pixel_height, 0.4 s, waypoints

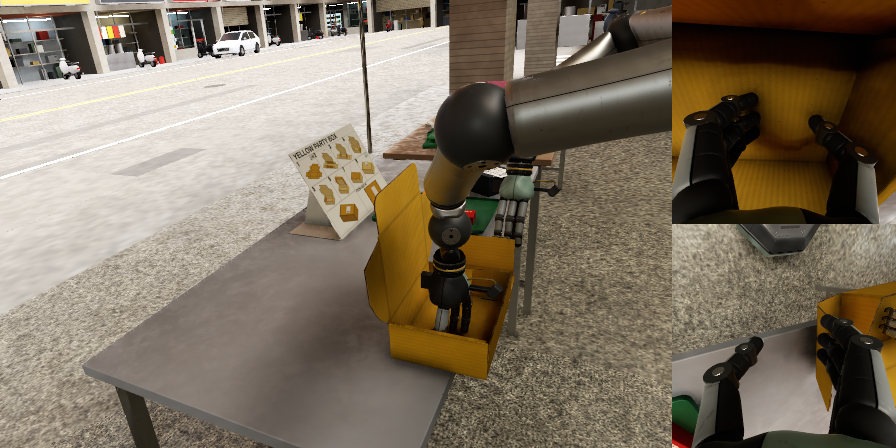R 383 521 1063, -16 95 -28, -47 -32 -82, 65, tips 0 -35 150, 23 50 151, 0 48 151, -23 49 151. L 168 594 789, -1 100 1, -47 0 -88, 56, tips 0 39 145, 23 -37 146, 0 -36 147, -23 -37 147. Base. Camera 614, -4 39 92, 100 9 0

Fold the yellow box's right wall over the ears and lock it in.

R504231117499494500508t500487495i500497496m500497494r500497495 L448338009498499503497t500499500i500476501m500504500r500500500 B500500500
